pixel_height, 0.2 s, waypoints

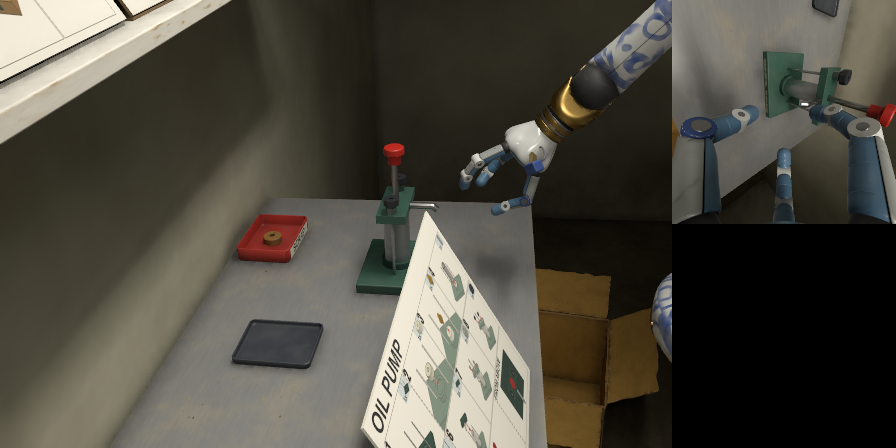R 213 547 1123, -66 74 14, -53 -59 60, 65, tips 0 -41 146, 35 21 146, -35 20 147. Base. Camera 721, -4 47 88, 100 8 0

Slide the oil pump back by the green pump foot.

R481195162490512511500t500500500i500500500m500500500 B500500500
